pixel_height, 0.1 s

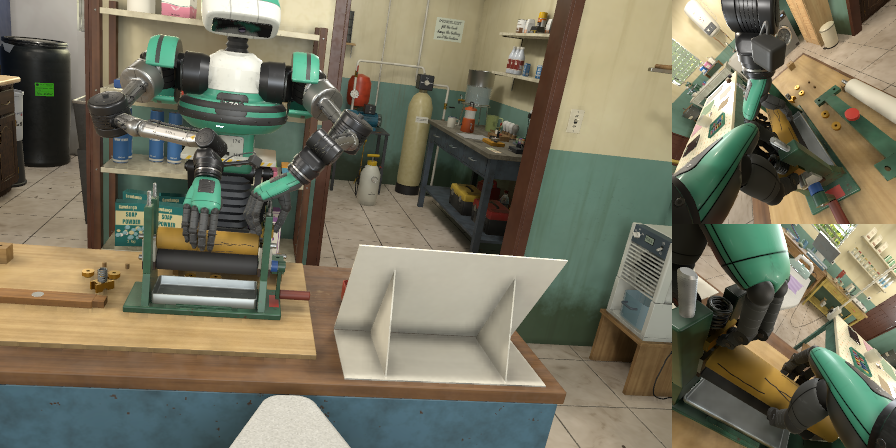R -227 462 1193, -1 100 -1, 12 -1 -99, 45, tips 15 15 125, 21 74 126, 4 75 125, -13 75 122, -27 76 109. L -103 421 1210, -1 100 0, 99 1 12, 22, tips 19 -27 124, 20 -64 125, 4 -65 124, -13 -63 122, -27 -65 109. Base. Camera 630, 4 31 95, 99 -12 0

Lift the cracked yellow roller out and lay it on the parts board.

R207239168500500500482t503534490i500486496m500493498r501495499l500501500 L266226210500500500486t499471489i500516494m500506498r500505498l500501500 B500500500
